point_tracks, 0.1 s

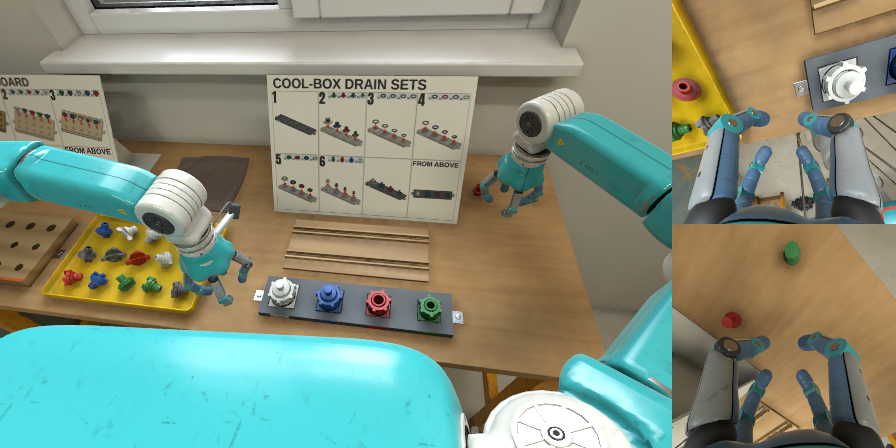R 348 -51 723, 9 54 84, -21 83 -52, 45, tips 0 -29 123, 29 0 123, 0 30 123, -29 0 123. L -199 107 630, 8 63 78, 93 -33 17, 46, tips 0 29 123, 30 0 123, 0 -30 123, -30 0 123. Base. Camera 630, -8 -62 -78
0: (525.7, 157.6, 0.623)
1: (503.9, 186.0, 0.740)
2: (505.2, 211.3, 0.706)
3: (0.000, -0.029, 0.123)
4: (0.029, 0.000, 0.123)
5: (0.000, 0.030, 0.123)
6: (-0.029, 0.000, 0.123)
10: (198.4, 243.7, 0.537)
11: (241.6, 276.3, 0.635)
12: (205.5, 289.3, 0.624)
13: (0.000, 0.029, 0.123)
14: (0.030, 0.000, 0.123)
15: (0.000, -0.030, 0.123)
16: (-0.030, 0.000, 0.123)
base: (0.000, 0.000, 0.000)

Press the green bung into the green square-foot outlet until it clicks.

0: (546.2, 147.3, 0.643)
1: (522.7, 177.4, 0.759)
2: (525.7, 201.4, 0.724)
4: (0.030, 0.000, 0.123)
6: (-0.028, 0.000, 0.123)
10: (198.4, 243.8, 0.537)
11: (241.5, 276.4, 0.635)
12: (205.6, 289.3, 0.624)
16: (-0.029, 0.000, 0.123)
